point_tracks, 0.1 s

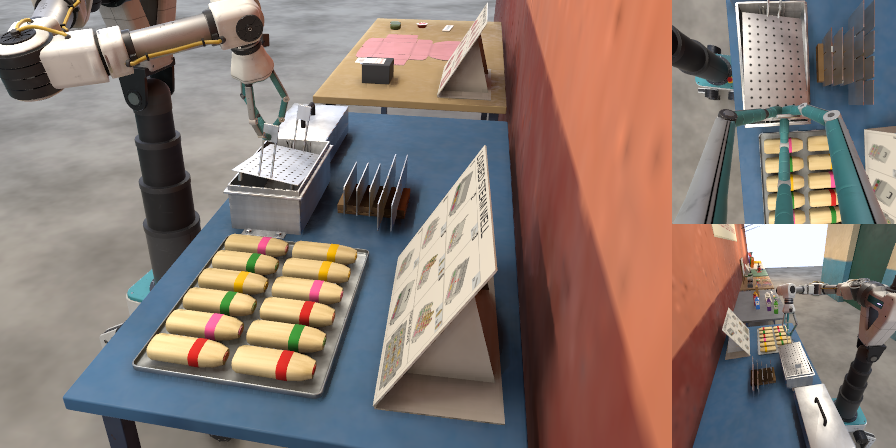R -142 -197 1300, 13 67 73, 72 44 -54, 4, tips 0 -8 199, 4 -1 198, -11 7 199. Base. Camera 689, -1 -87 -49
0: (255.6, 83.1, 1.213)
1: (264.9, 128.5, 1.307)
2: (272.2, 132.5, 1.294)
3: (0.000, -0.008, 0.199)
4: (0.004, -0.001, 0.198)
5: (-0.011, 0.007, 0.199)
base: (0.000, 0.000, 0.000)

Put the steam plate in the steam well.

0: (251.5, 86.4, 1.219)
1: (261.1, 130.0, 1.317)
2: (272.9, 136.0, 1.295)
3: (-0.001, 0.007, 0.193)
4: (-0.019, -0.010, 0.187)
5: (0.017, -0.009, 0.186)
